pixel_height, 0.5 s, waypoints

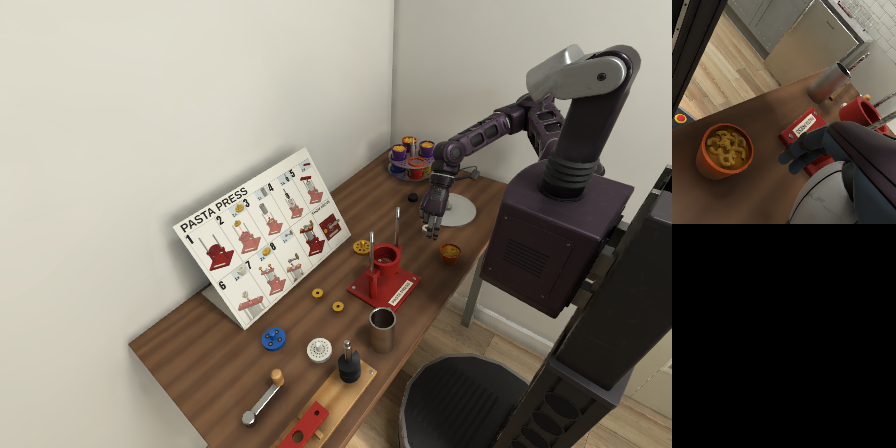R 229 658 726, 0 100 1, -45 1 -89, 67, tips 12 -1 105, 20 79 106, 5 79 106, -8 34 55, -18 32 50. Base. Camera 739, -5 65 76, 100 8 0

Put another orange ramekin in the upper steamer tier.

R451240076500452499500t500500500i500500500m500500500r500500500l500500500 B500500500
